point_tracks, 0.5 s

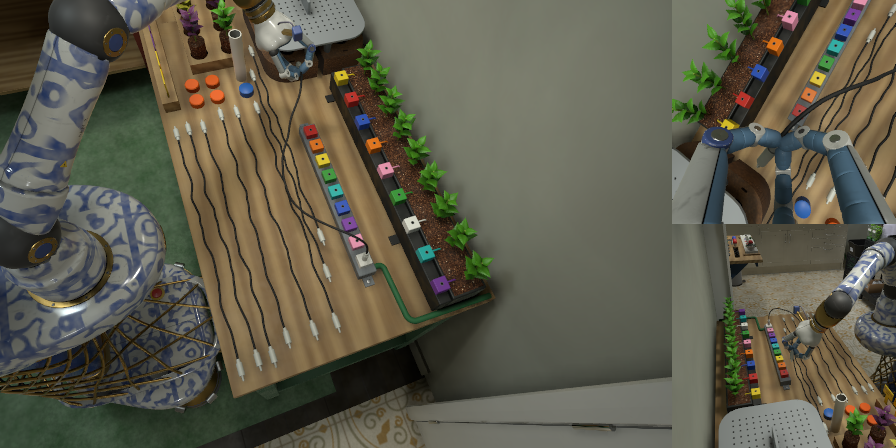R -83 -340 964, 42 56 71, -88 45 16, 0, tips 0 -11 132, 2 1 131, -8 4 131. Base. Camera 929, 9 -41 -90
0: (270.5, 27.2, 0.879)
1: (302.2, 71.9, 0.963)
2: (294.6, 76.4, 0.966)
3: (0.000, -0.011, 0.132)
4: (0.002, 0.001, 0.131)
5: (-0.008, 0.004, 0.131)
base: (0.000, 0.000, 0.000)

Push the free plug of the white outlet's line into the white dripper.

0: (302.8, 56.7, 0.838)
1: (348.0, 95.4, 0.891)
2: (334.3, 107.9, 0.899)
3: (0.000, 0.008, 0.116)
4: (-0.023, -0.013, 0.103)
5: (0.015, -0.009, 0.108)
